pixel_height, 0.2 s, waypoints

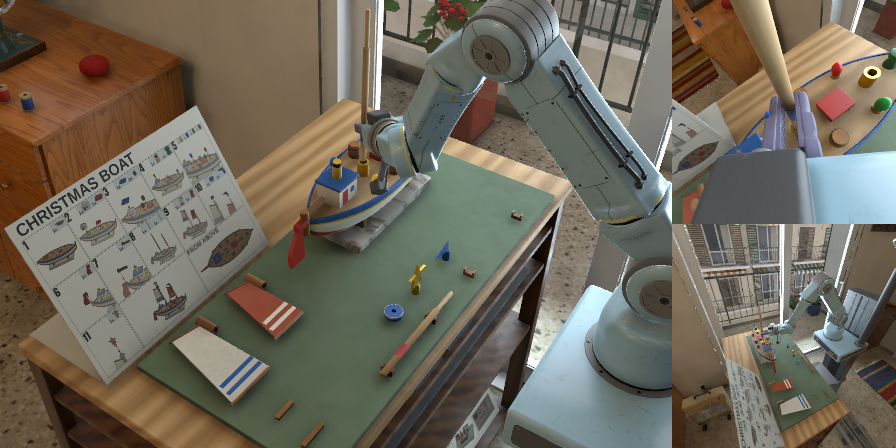R 46 829 1252, -40 34 85, 91 1 42, 10. Base. Camera 1054, 0 65 76, 100 0 0

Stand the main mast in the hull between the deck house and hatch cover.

R362128224500501499490
